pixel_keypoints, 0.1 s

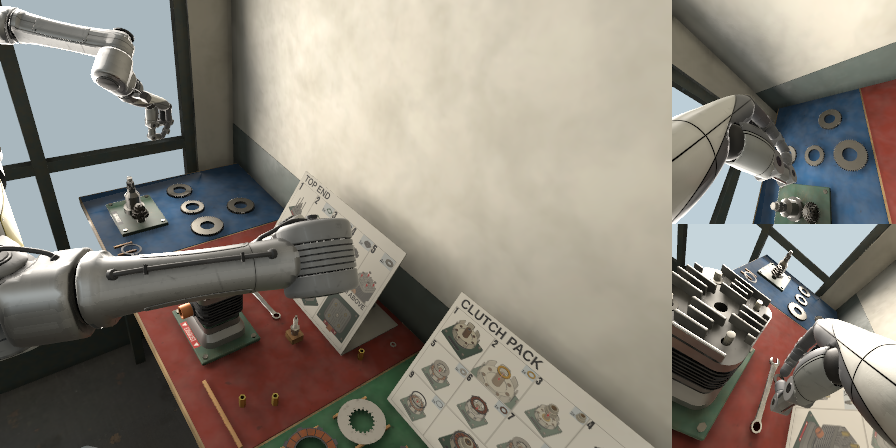R -184 132 1128, -13 79 60, -55 -55 62, 0, tips 18 39 123, 19 62 124, 7 47 73, -11 45 65. L -481 -236 1261, -11 81 58, -40 49 -77, 0, tips 19 -44 122, 19 -57 124, 7 -47 74, -11 -45 65. Base. Camera 1757, 11 -81 -58

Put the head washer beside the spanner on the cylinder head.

R424504475425569474420559479t500506498i501494497m500501498r500501498 L320306500t501498499i500502499m500500500r500500501 B500500500
